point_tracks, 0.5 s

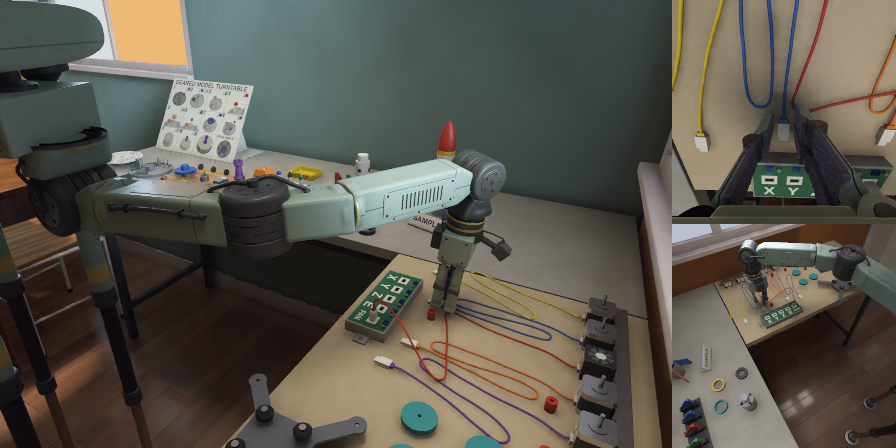R 208 137 828, -8 89 46, -45 37 -81, 24. Base. Camera 502, 1 -90 -43
0: (458.7, 240.5, 0.773)
1: (448.1, 289.7, 0.846)
2: (442.2, 301.6, 0.810)
base: (0.000, 0.000, 0.000)

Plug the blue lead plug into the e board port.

0: (458.5, 242.6, 0.775)
1: (446.4, 294.7, 0.838)
2: (443.8, 300.2, 0.822)
